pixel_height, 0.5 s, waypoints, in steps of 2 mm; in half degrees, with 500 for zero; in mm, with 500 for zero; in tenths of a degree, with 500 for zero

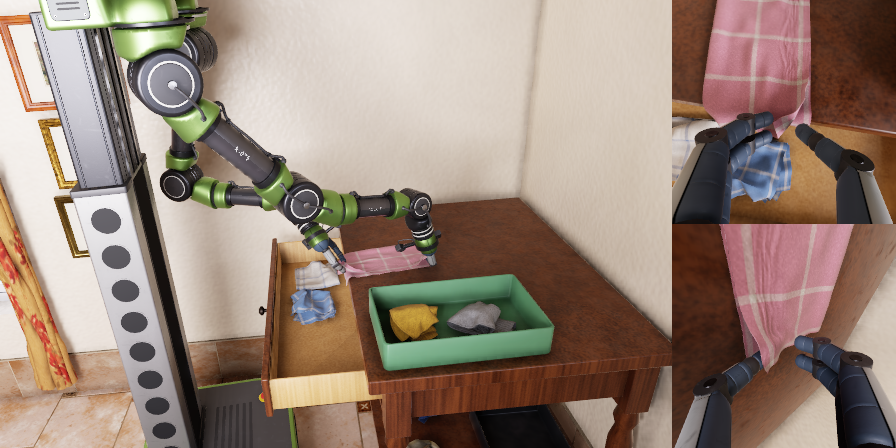R 228 746 1322, 14 72 68, -31 -62 72, 24, tips 0 -21 145, 12 20 146, -12 19 147. L -28 751 1280, 52 85 9, 15 1 -99, 24, tips 0 21 146, 12 -20 146, -12 -20 146. Base. Camera 1542, -2 43 90, 100 5 0

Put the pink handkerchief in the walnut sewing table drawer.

R431252401500500500501t500500500i500500500m500500500 L332265399500500500501t500500500i500500500m500499500 B500500500
